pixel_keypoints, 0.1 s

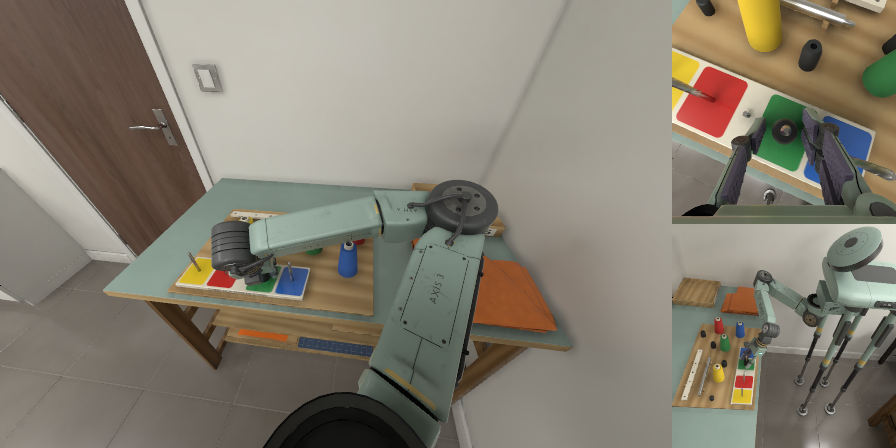R -198 128 600, -12 37 92, 96 -19 20, 46. Base. Camera 1311, 0 -77 -64

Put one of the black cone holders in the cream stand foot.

R415555501412574499440564502 B500500500
